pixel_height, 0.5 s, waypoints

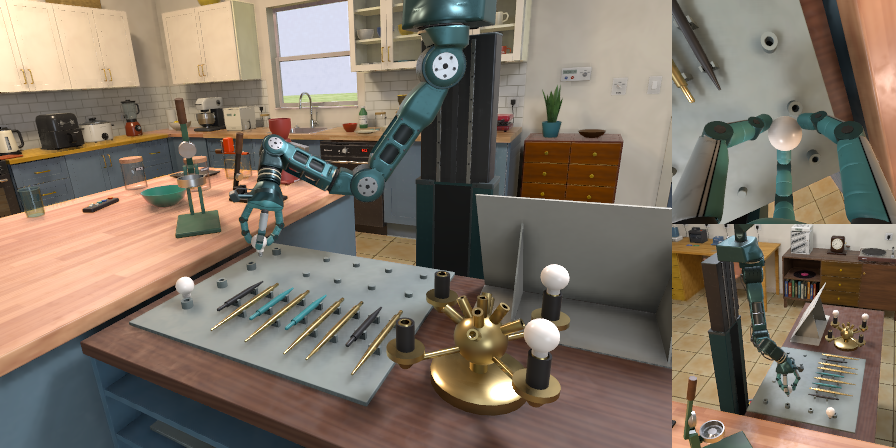R -224 388 1065, -26 97 -5, -16 0 99, 36, tips 0 -25 152, 23 13 152, -23 14 152. Base. Camera 481, -2 31 95, 100 6 0

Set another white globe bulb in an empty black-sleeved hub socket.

R276237158494464505485t500509496i489493495m510494496 B500500500
